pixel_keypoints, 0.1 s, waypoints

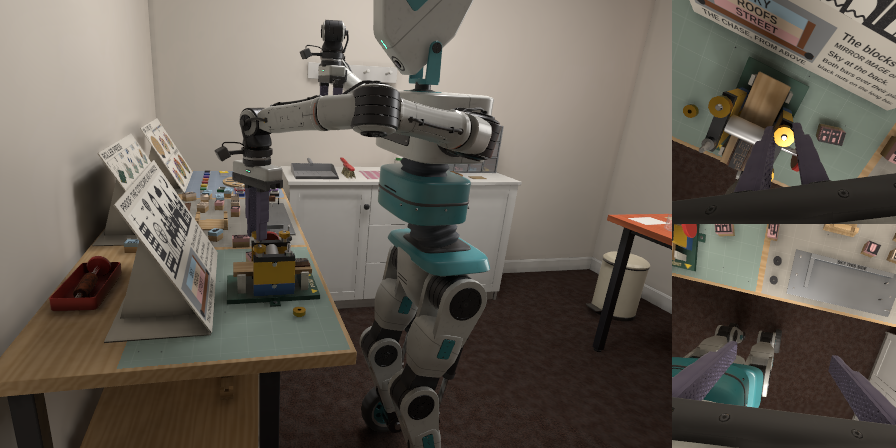R -21 -307 1366, -5 95 31, -29 -31 91, 128. L -188 21 1065, -5 95 30, -73 -24 64, 25. Base. Camera 1327, 5 -95 -31

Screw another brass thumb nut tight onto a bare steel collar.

R494288499499353499486345499 L422438500421509495423513505 B500500500
